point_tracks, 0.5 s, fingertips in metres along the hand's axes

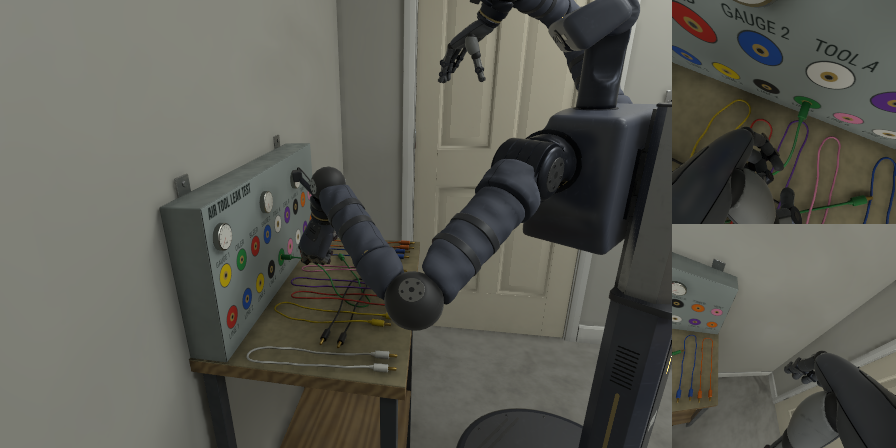R 323 -378 1050, 5 94 35, -64 -24 73, 96, tips 15 -12 123, 21 106 124, 4 106 125, -13 107 122, -28 104 102. L -27 67 1008, 35 41 85, 65 -75 10, 12, tips 18 -28 107, 17 -66 108, 6 -44 74, -10 -40 66, -21 -39 59. Base. Camera 1369, -5 -94 -35
0: (463.1, 25.1, 1.008)
1: (480.4, 76.0, 1.008)
2: (441.5, 77.0, 1.092)
3 thumb: (0.015, -0.012, 0.123)
4 index: (0.021, 0.106, 0.124)
5 middle: (0.004, 0.106, 0.125)
6 ring: (-0.013, 0.107, 0.122)
7 little: (-0.028, 0.104, 0.102)
10: (304.2, 231.4, 0.906)
11: (328.2, 245.4, 1.009)
12: (319.9, 255.1, 1.006)
13 thumb: (0.018, -0.028, 0.107)
14 index: (0.017, -0.066, 0.108)
15 middle: (0.006, -0.044, 0.074)
16 ring: (-0.010, -0.040, 0.066)
17 little: (-0.021, -0.039, 0.059)
base: (0.000, 0.000, 0.000)

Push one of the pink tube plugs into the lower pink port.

0: (463.0, 25.1, 1.008)
1: (480.3, 76.0, 1.008)
2: (441.4, 77.0, 1.093)
10: (316.5, 218.9, 0.943)
11: (349.5, 245.3, 1.009)
12: (338.8, 250.4, 1.019)
13 thumb: (0.018, -0.027, 0.107)
15 middle: (0.006, -0.043, 0.074)
